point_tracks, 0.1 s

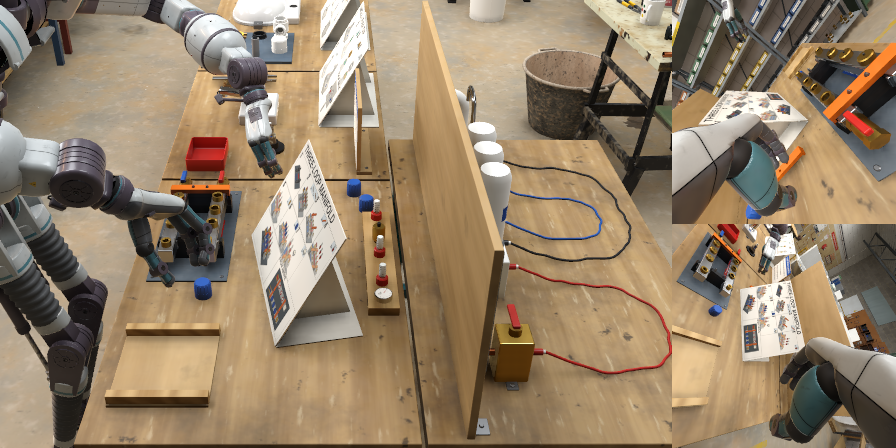R -268 72 1403, 37 90 25, 56 -43 71, 52, tips 21 22 153, 30 94 155, 6 94 155. L -167 -155 2139, 35 80 49, -7 -50 86, 38, tips 21 -28 153, 30 -87 154, 6 -87 154. Base. Camera 1185, 1 -83 -56
0: (151.4, 202.4, 1.373)
1: (166.1, 274.5, 1.377)
2: (195.1, 255.3, 1.428)
3: (0.021, 0.022, 0.153)
4: (0.030, 0.094, 0.155)
5: (0.006, 0.094, 0.155)
10: (253.5, 125.7, 2.080)
11: (271.8, 159.6, 2.164)
12: (271.8, 169.3, 2.114)
13: (0.021, -0.028, 0.153)
14: (0.030, -0.087, 0.154)
15: (0.006, -0.087, 0.154)
base: (0.000, 0.000, 0.000)

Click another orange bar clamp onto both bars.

0: (151.3, 202.8, 1.373)
1: (166.1, 274.9, 1.377)
2: (195.0, 255.6, 1.428)
4: (0.030, 0.094, 0.154)
5: (0.006, 0.094, 0.154)
10: (274.1, 134.9, 2.066)
11: (287.0, 169.7, 2.152)
12: (287.9, 179.8, 2.103)
15: (0.006, -0.086, 0.154)
